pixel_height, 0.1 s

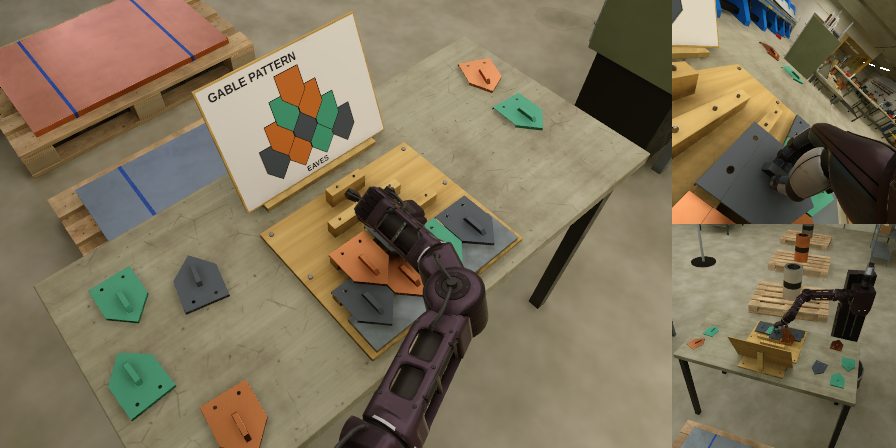R 123 986 693, -2 100 2, 79 0 62, 7, tips 12 29 104, 20 48 105, 5 49 105, -8 36 47, -18 35 43. Base. Camera 1055, -2 81 58, 100 2 0

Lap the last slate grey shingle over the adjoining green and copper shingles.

R401231062500500500493t502516494i498491497m500492496r500500500l500500500 B500500500
